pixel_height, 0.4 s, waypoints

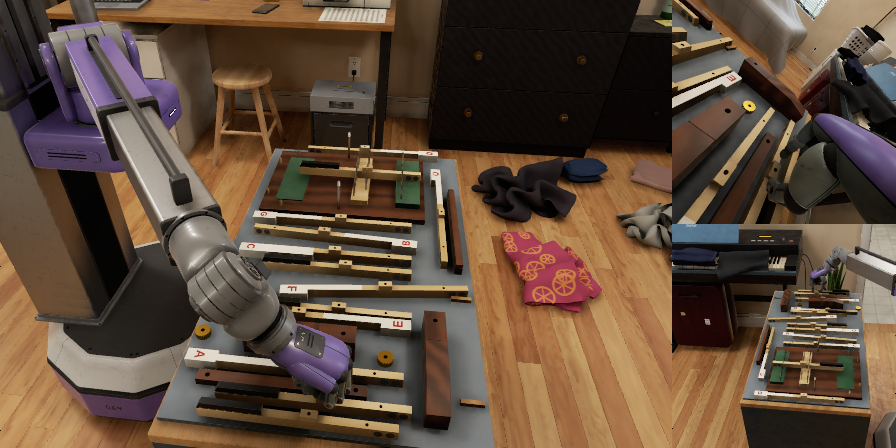R -16 606 407, 0 100 0, 99 0 -12, 14, tips 15 25 122, 15 71 123, 6 36 87, -9 32 79, -18 32 70. Base. Camera 663, 0 61 79, 100 0 0

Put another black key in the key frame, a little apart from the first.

R323393044500500500501t500500500i500500500m499500500r500500499l500500500 B500500500
